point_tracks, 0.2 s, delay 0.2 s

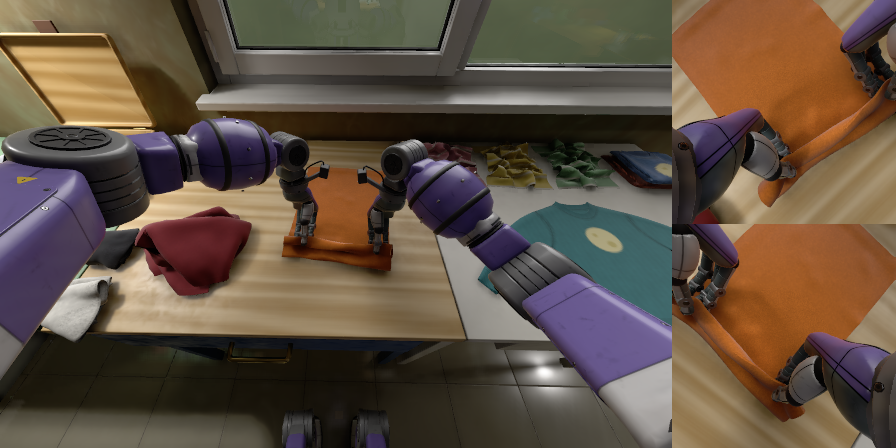R 98 57 560, -6 99 9, -9 -10 99, 3, tips 16 32 126, 22 50 126, 4 52 126, -13 47 122. L -77 38 576, -7 99 9, -21 7 -98, 4, tips 16 -32 126, 22 -52 126, 4 -51 125, -12 -47 122. Base. Head 0 53. Camera 1294, 0 -61 -79
0: (377.9, 197.5, 0.548)
1: (375.4, 246.7, 0.548)
2: (373.0, 244.9, 0.571)
3: (0.016, 0.032, 0.126)
4: (0.022, 0.050, 0.126)
5: (0.004, 0.052, 0.126)
6: (-0.013, 0.047, 0.122)
10: (307.9, 190.9, 0.566)
11: (303.5, 238.5, 0.565)
12: (306.7, 237.2, 0.588)
13: (0.016, -0.032, 0.126)
14: (0.022, -0.052, 0.126)
15: (0.004, -0.051, 0.125)
16: (-0.012, -0.047, 0.122)
base: (0.000, 0.000, 0.000)
head: (0.000, 0.919)

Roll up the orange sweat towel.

0: (380.3, 192.8, 0.529)
1: (376.8, 244.8, 0.533)
2: (371.2, 236.6, 0.590)
3: (0.015, 0.015, 0.125)
4: (0.022, 0.079, 0.127)
5: (0.004, 0.079, 0.127)
6: (-0.015, 0.079, 0.123)
10: (306.3, 185.7, 0.547)
11: (302.2, 235.9, 0.551)
12: (309.7, 229.6, 0.605)
13: (0.015, -0.015, 0.125)
14: (0.021, -0.075, 0.127)
15: (0.004, -0.079, 0.127)
16: (-0.015, -0.079, 0.123)
